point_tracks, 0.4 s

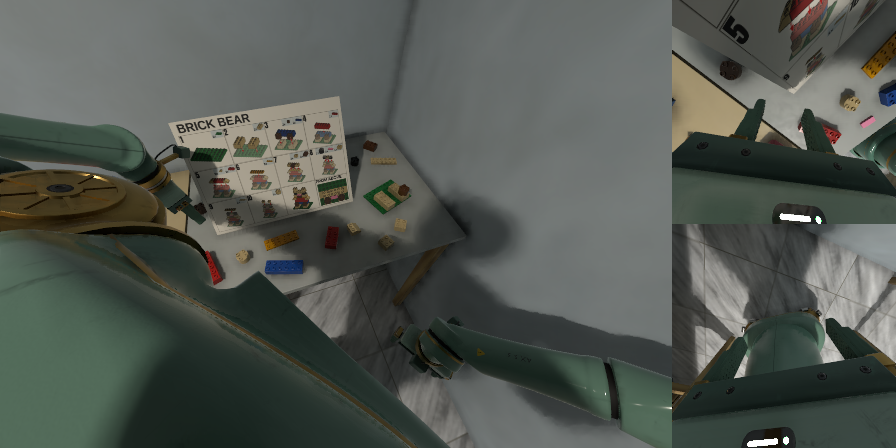R 205 343 588, 0 58 81, 77 53 -37, 110. L -369 -28 580, 11 51 86, 75 52 -41, 51. Base. Head 40 54. Camera 1313, 0 -58 -81
0: (428.8, 347.8, 0.490)
1: (391.8, 336.0, 0.612)
2: (436.2, 372.8, 0.564)
10: (155.7, 181.3, 0.477)
11: (199.5, 219.3, 0.565)
12: (186.0, 205.4, 0.594)
base: (0.000, 0.000, 0.000)
head: (0.699, 0.951)

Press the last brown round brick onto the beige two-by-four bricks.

0: (428.8, 347.7, 0.490)
1: (391.9, 335.9, 0.612)
2: (436.3, 372.7, 0.564)
10: (140.9, 183.8, 0.520)
11: (182.7, 219.5, 0.607)
12: (175.4, 203.5, 0.640)
head: (0.698, 0.951)
